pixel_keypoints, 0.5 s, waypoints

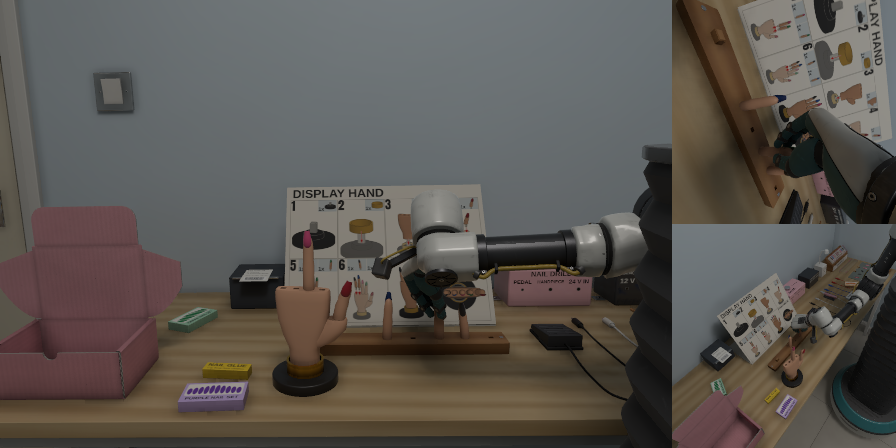R 175 149 880, 42 84 33, -38 -16 91, 8, tips 15 34 125, 24 56 126, 6 59 125, -10 40 64, -21 39 57. Base. Camera 387, -2 -98 -18

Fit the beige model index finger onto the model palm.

R567445425588538460577536446t500503500i500498499m500498499r500500500l500500500 B500500500
